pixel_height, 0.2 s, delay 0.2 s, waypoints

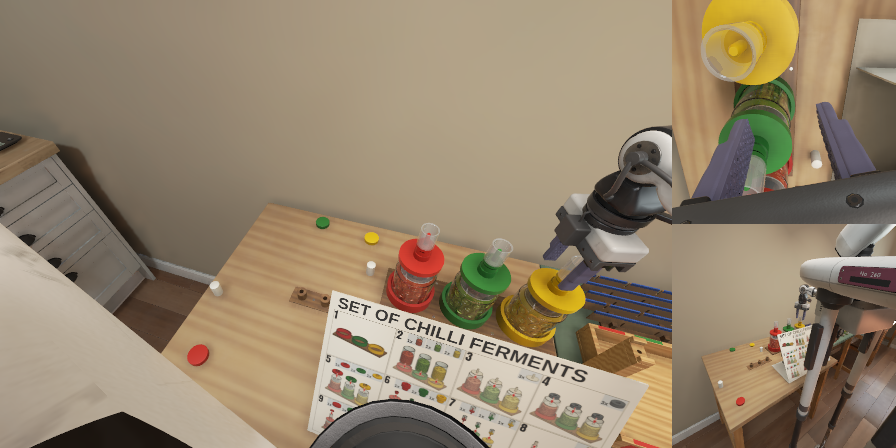R 378 409 284, 1 100 1, -7 1 -100, 50. Base. Camera 669, 0 72 69, 100 0 0

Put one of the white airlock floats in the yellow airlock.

R490292211499471501490 B500500500
